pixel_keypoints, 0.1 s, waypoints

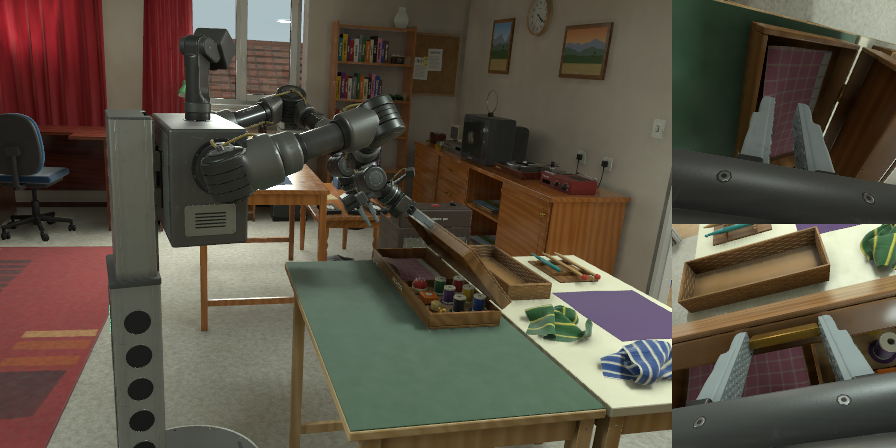R 256 -12 1668, 78 54 33, 21 28 -94, 60. L 116 -11 1864, 47 81 34, 86 -51 4, 18. Base. Camera 642, 5 -96 -27

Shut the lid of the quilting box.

R555459500581489498590499503 L518447500540489500530498500 B500500501
